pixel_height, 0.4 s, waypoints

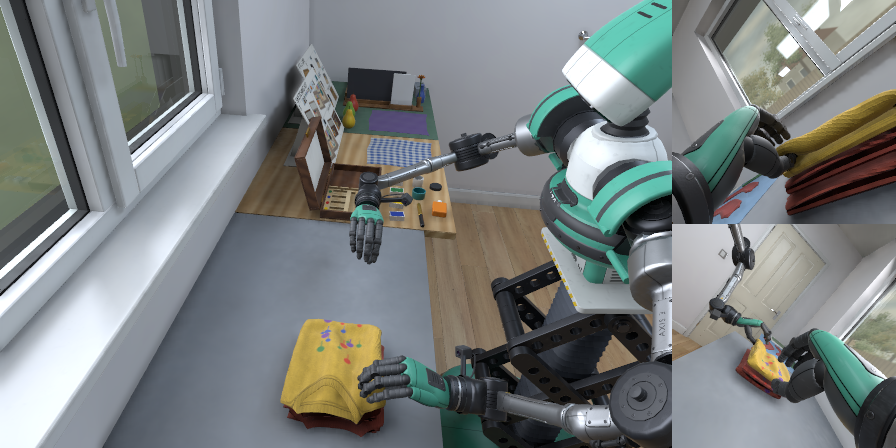R 107 644 826, -8 72 -69, 0 -70 -72, 28, tips 15 26 124, 21 68 125, 4 69 125, -13 69 121, -28 71 109. L 89 699 517, -88 47 2, 47 88 -1, 24, tips 15 -27 124, 21 -66 125, 4 -66 125, -13 -66 122, -28 -66 110. Base. Camera 783, 2 56 83, 100 -4 0

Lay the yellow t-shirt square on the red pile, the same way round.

R370256139501500500501t500499500i500500500m500501500r500500500l500500500 L367386086501500499503t500501500i500497500m500499500r501499500l501495499 B501500500
